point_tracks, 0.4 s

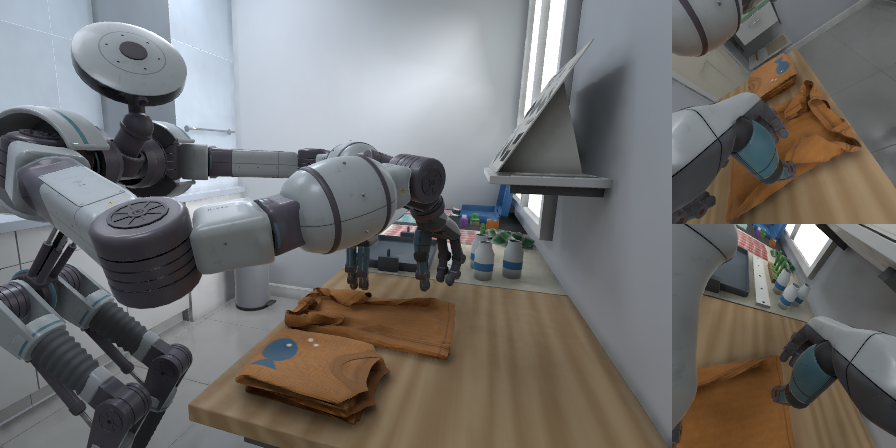R 213 117 816, -1 98 20, 76 -12 64, 48, tips 21 24 153, 30 92 155, 6 92 154. L 56 116 865, 1 95 32, 23 -31 92, 46, tips 21 -25 153, 30 -91 154, 5 -92 154. Base. Camera 358, 1 -98 -19
0: (437.5, 222.7, 0.792)
1: (424.3, 280.8, 0.794)
2: (442.9, 274.0, 0.837)
3: (0.021, 0.024, 0.153)
4: (0.030, 0.092, 0.155)
5: (0.006, 0.092, 0.154)
10: (359.8, 224.2, 0.827)
11: (361.8, 267.8, 0.895)
12: (356.8, 280.5, 0.834)
13: (0.021, -0.025, 0.153)
14: (0.030, -0.091, 0.154)
15: (0.005, -0.092, 0.154)
base: (0.000, 0.000, 0.000)

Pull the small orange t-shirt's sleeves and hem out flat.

0: (441.8, 234.9, 0.813)
1: (430.0, 291.6, 0.815)
2: (446.9, 284.0, 0.860)
10: (359.8, 232.1, 0.828)
11: (362.6, 275.0, 0.896)
12: (356.7, 288.2, 0.836)
